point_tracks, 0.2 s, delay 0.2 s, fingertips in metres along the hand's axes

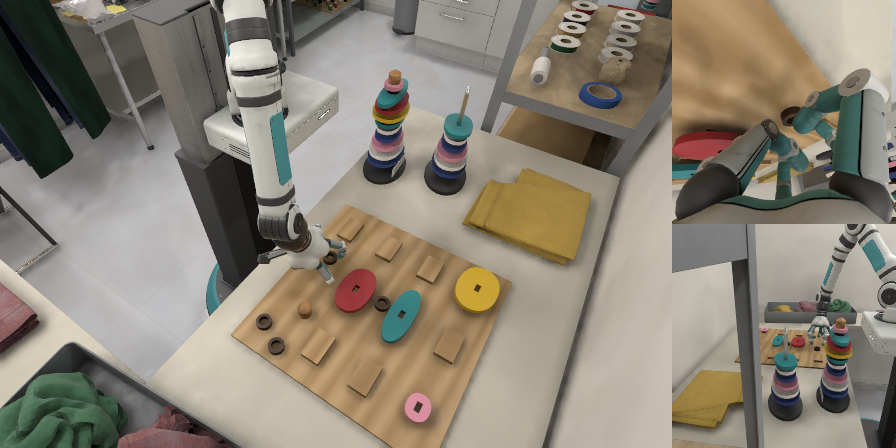R -40 91 984, 26 38 89, 62 -77 15, 72, tips 0 28 100, 26 -8 108, 30 42 147, -31 41 147, -26 -8 108. Base. Camera 842, 0 -65 -76
0: (302.6, 243.7, 0.878)
1: (307.2, 274.8, 0.977)
2: (330.4, 245.5, 0.991)
3 thumb: (0.000, 0.028, 0.100)
4 index: (0.026, -0.008, 0.108)
5 middle: (0.030, 0.042, 0.147)
6 ring: (-0.031, 0.041, 0.147)
7 little: (-0.026, -0.008, 0.108)
base: (0.000, 0.000, 0.000)

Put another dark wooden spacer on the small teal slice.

0: (303.4, 250.2, 0.896)
1: (307.9, 280.2, 0.996)
2: (330.6, 251.3, 1.009)
4 index: (0.025, -0.008, 0.109)
6 ring: (-0.031, 0.042, 0.147)
7 little: (-0.025, -0.008, 0.109)
